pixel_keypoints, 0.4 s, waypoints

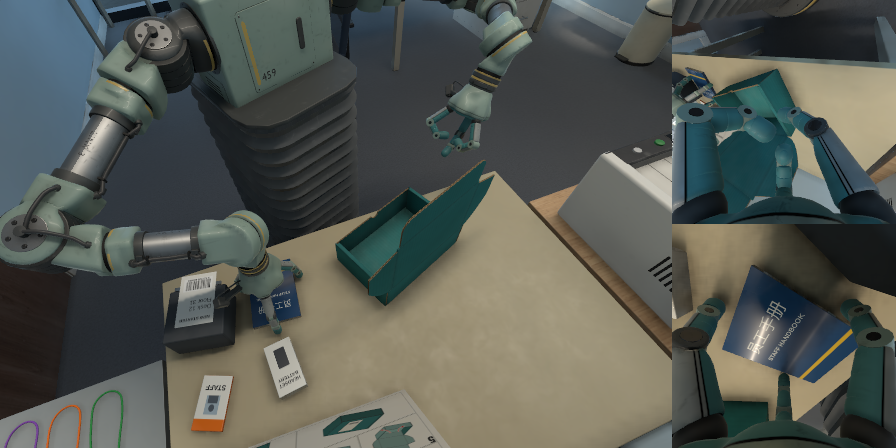R -143 161 746, 7 58 81, -24 -78 58, 137, tips 0 -78 147, 65 38 148, -66 38 148. L 262 -174 789, -32 78 53, 63 -24 73, 9, tips 0 0 147, 16 -9 108, -17 -9 108. Base. Camera 704, -7 -58 -81

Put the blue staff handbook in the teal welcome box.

R422568503441650509433566497t500514499i493495499m508495499 L635316500611389503605390496t500501500i500500500m500500500 B500500500
